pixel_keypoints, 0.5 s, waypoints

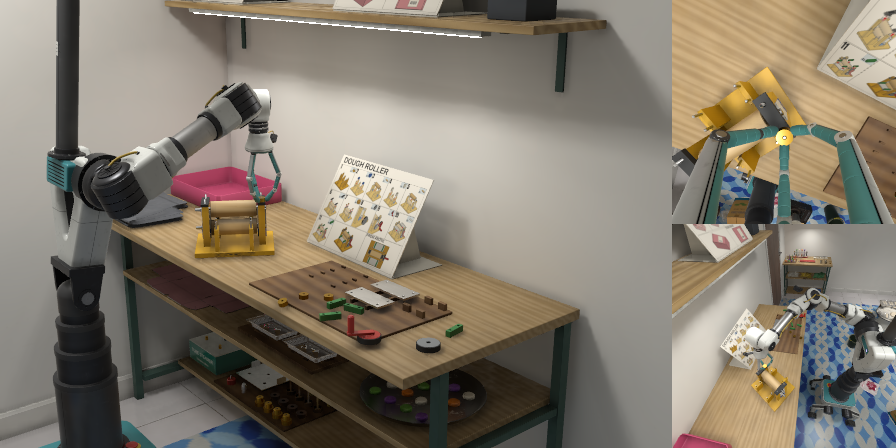R -229 -80 2629, 1 96 29, 52 25 -82, 20, tips 0 -16 199, 15 8 199, -14 8 199. Base. Camera 1663, -1 -96 -29

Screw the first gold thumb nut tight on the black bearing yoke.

R423401500419457498431460501t500495500i504502500m496502500 B500500500
